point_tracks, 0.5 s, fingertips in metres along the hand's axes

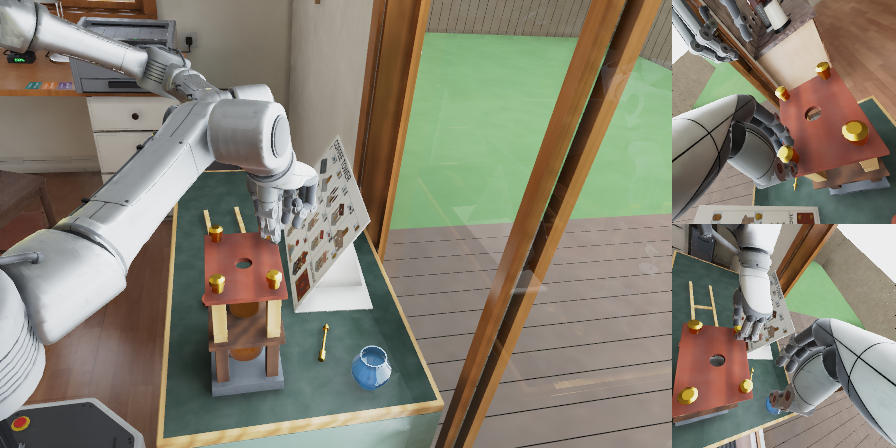R -84 3 793, -9 81 57, 43 -49 76, 36, tips 14 25 134, 26 76 135, 6 77 135, -11 44 71. L -139 5 988, -7 83 56, -45 -53 72, 22, tips 15 -30 134, 26 -68 135, 7 -69 135, -11 -46 60. Base. Camera 866, 9 -82 -57
0: (283.9, 157.0, 0.724)
1: (272.4, 234.1, 0.772)
2: (290.6, 216.5, 0.814)
3 thumb: (0.014, 0.025, 0.134)
4 index: (0.026, 0.076, 0.135)
5 middle: (0.006, 0.077, 0.135)
6 ring: (-0.011, 0.044, 0.071)
10: (263.3, 171.3, 0.921)
11: (260.5, 220.0, 1.003)
12: (267.9, 231.2, 0.973)
13 thumb: (0.015, -0.030, 0.134)
14 index: (0.026, -0.068, 0.135)
15 middle: (0.007, -0.069, 0.135)
16 ring: (-0.011, -0.046, 0.060)
base: (0.000, 0.000, 0.000)

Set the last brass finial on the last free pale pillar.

0: (260.0, 172.2, 0.737)
1: (261.3, 248.6, 0.783)
2: (258.5, 227.4, 0.828)
3 thumb: (0.015, 0.024, 0.134)
6 ring: (-0.011, 0.044, 0.070)
10: (263.4, 165.7, 0.914)
11: (259.2, 213.3, 1.001)
12: (269.1, 228.2, 0.961)
13 thumb: (0.014, -0.023, 0.134)
14 index: (0.026, -0.076, 0.135)
15 middle: (0.007, -0.078, 0.135)
16 ring: (-0.011, -0.044, 0.065)
